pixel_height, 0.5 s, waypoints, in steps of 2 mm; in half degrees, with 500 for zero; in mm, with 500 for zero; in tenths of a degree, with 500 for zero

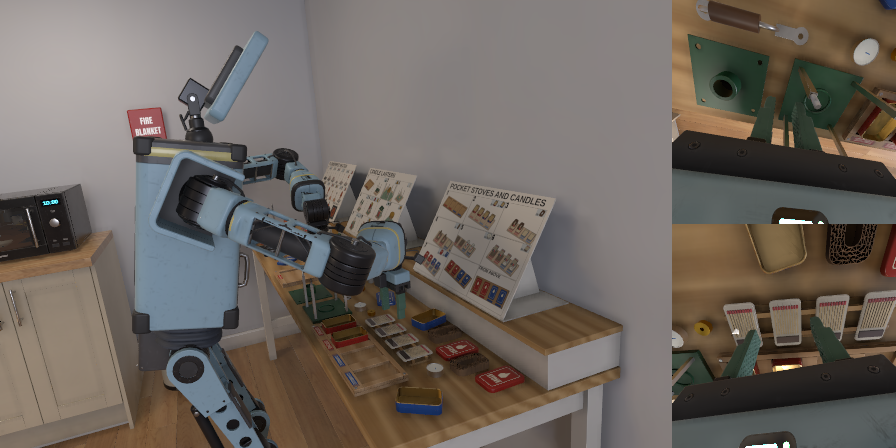R 103 516 1109, -1 100 0, 46 0 -89, 64. L -95 478 1364, -1 100 0, 34 0 -94, 23. Base. Camera 1386, -2 23 97, 99 10 0

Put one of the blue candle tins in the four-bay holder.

R422305430500490499500 L321271454 B500500500
